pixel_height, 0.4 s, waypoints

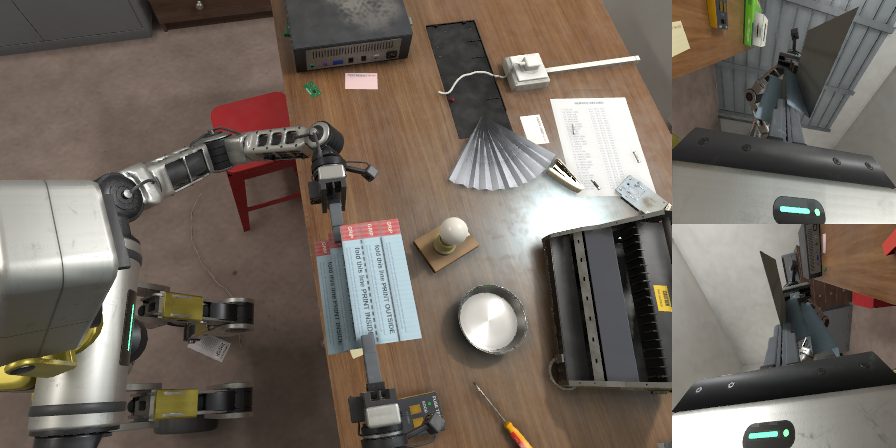R 57 727 78, -14 0 99, 1 100 0, 0. L 12 760 269, 14 0 -99, 0 -100 0, 0. Camera 1001, 1 93 36, 100 -1 0

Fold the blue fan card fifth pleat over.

R364342271500499500500 L338236241500499500500
